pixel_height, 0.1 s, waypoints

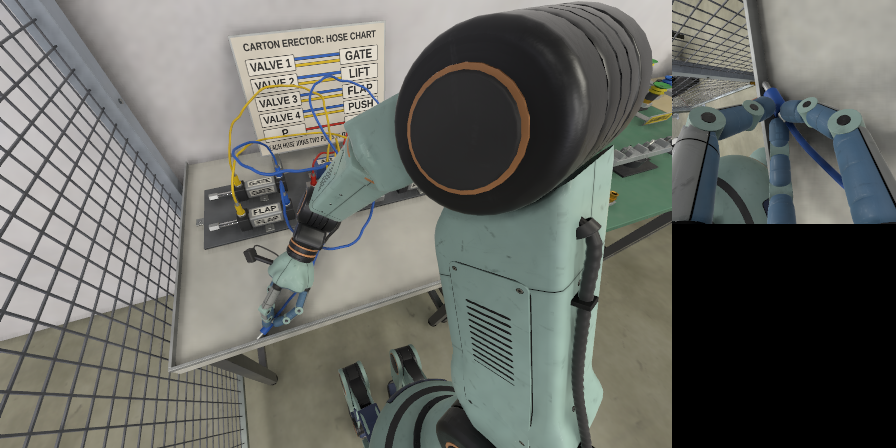R -133 530 154, -41 69 -60, 37 73 58, 8, tips 0 -17 147, 8 1 144, -11 1 146. Base. Head -17 53. Camera 553, 0 80 60, 100 0 0

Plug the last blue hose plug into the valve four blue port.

R279308055500500500492t500500500i485496491m514498494 B500500500 E501496
